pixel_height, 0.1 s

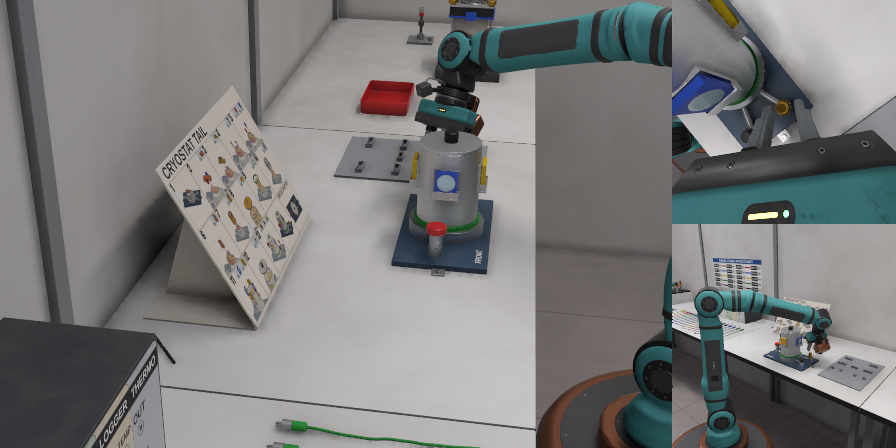R 196 741 1809, -28 89 -35, -79 0 61, 30. Camera 827, 0 44 90, 100 -1 0

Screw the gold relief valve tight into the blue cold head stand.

R429147112499500500530
